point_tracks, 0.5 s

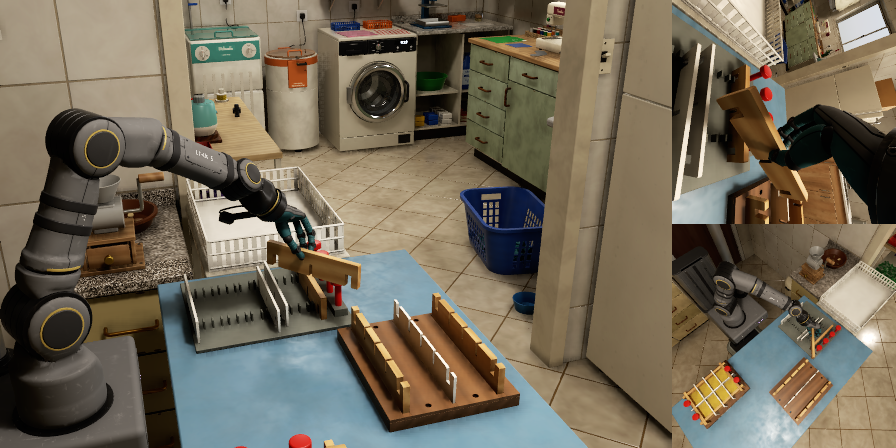R -64 55 1416, 35 91 22, 50 -38 78, 8, tips 13 29 105, 21 49 106, 5 50 106. Base. Camera 752, -2 -92 -39
0: (280.0, 194.5, 1.390)
1: (298.6, 253.8, 1.405)
2: (306.3, 247.9, 1.427)
3: (0.013, 0.029, 0.105)
4: (0.021, 0.049, 0.106)
5: (0.005, 0.050, 0.106)
base: (0.000, 0.000, 0.000)

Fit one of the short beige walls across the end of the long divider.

0: (322.5, 205.6, 1.334)
1: (348.0, 261.8, 1.367)
2: (348.8, 256.9, 1.385)
3: (0.014, 0.036, 0.102)
4: (0.020, 0.046, 0.104)
5: (0.006, 0.047, 0.104)
